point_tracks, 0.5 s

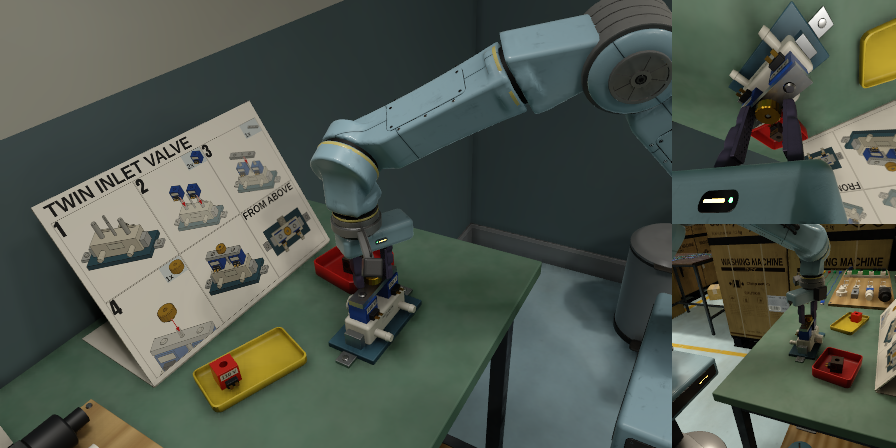R 38 79 811, 11 84 53, -92 29 -27, 34. Base. Camera 603, -11 -84 -53
0: (353.9, 206.5, 0.747)
1: (377.9, 271.1, 0.818)
2: (344.1, 282.8, 0.804)
base: (0.000, 0.000, 0.000)

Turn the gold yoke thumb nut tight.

0: (365.1, 208.9, 0.737)
1: (370.7, 268.5, 0.824)
2: (372.8, 292.0, 0.778)
